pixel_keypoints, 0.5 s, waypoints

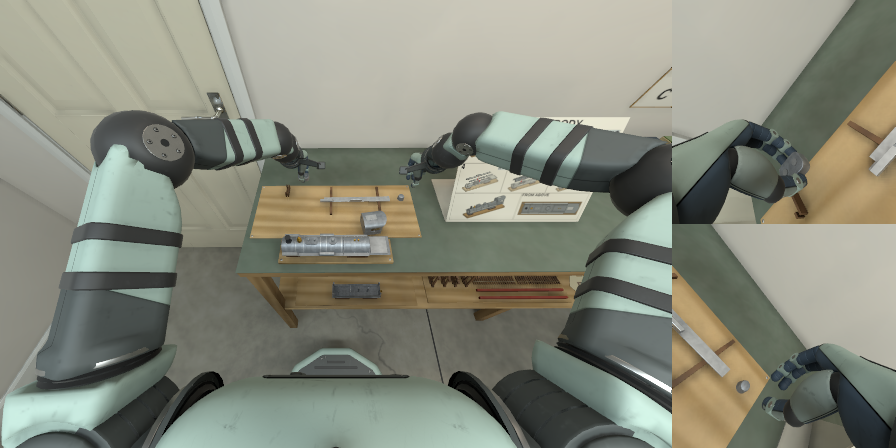R 222 -128 660, 2 57 82, 0 -82 57, 18, tips 12 24 104, 20 55 106, 5 54 105, -8 34 55. L -103 -154 718, 0 57 82, -4 82 -57, 18, tips 13 -23 105, 20 -54 105, 5 -53 106, -9 -36 47. Base. Head 0 55. Camera 1454, 0 -57 -82

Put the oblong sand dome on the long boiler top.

R587381500576438504574429496t500501500i500500500m500501500r500500500 L462386382467444403469434394t501488497i499506499m500506498r500500500 B500500500
